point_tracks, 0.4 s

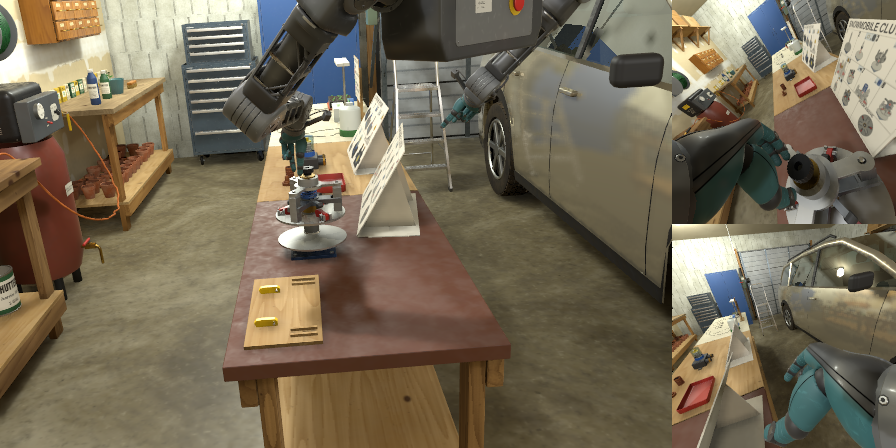R 349 -313 1922, -52 59 62, 55 -32 77, 44, tips 15 6 125, 15 87 126, 7 44 74, -10 41 66. L -104 -154 1757, 6 94 35, 27 32 -91, 38, tips 12 -22 124, 24 -74 125, 6 -75 125, -10 -40 66. Base. Camera 704, -6 -94 -34
0: (474.9, 92.6, 1.847)
1: (444.6, 122.8, 1.897)
2: (453.3, 118.6, 1.947)
3: (0.015, 0.006, 0.125)
4: (0.015, 0.087, 0.126)
5: (0.007, 0.044, 0.074)
6: (-0.010, 0.041, 0.066)
10: (294.1, 125.5, 1.715)
11: (300.1, 170.4, 1.731)
12: (295.7, 165.5, 1.783)
13: (0.012, -0.022, 0.124)
14: (0.024, -0.074, 0.125)
15: (0.006, -0.075, 0.125)
16: (-0.010, -0.040, 0.066)
base: (0.000, 0.000, 0.000)

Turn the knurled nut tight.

0: (474.8, 92.5, 1.847)
1: (444.6, 122.7, 1.898)
2: (453.3, 118.5, 1.947)
6: (-0.010, 0.041, 0.065)
10: (293.8, 125.8, 1.713)
11: (299.9, 171.0, 1.727)
12: (295.2, 165.8, 1.782)
13: (0.015, -0.019, 0.124)
14: (0.024, -0.075, 0.125)
15: (0.007, -0.075, 0.126)
16: (-0.010, -0.040, 0.065)
